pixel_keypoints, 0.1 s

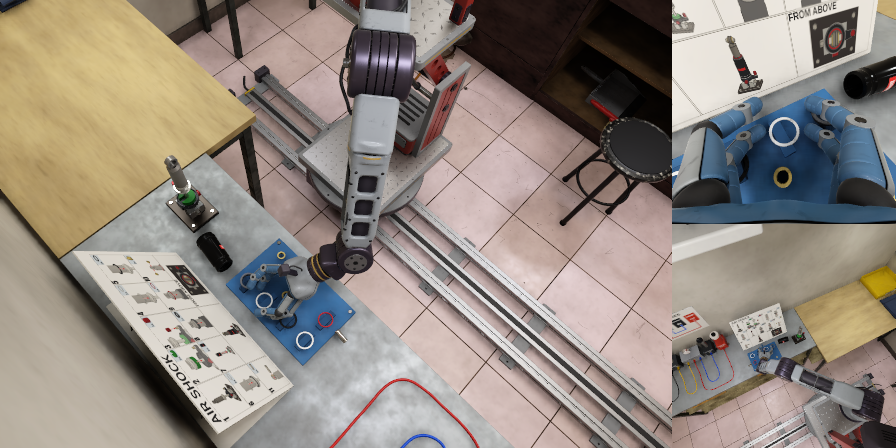R -168 168 1098, -82 46 35, -31 -86 40, 46, tips 19 -31 147, 18 31 147, -18 33 147, -18 -31 147. Base. Camera 1907, 6 -43 -90

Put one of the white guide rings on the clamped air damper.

R467576501429627502422593499t500505500i500495500m500495500r500505500 B500500500
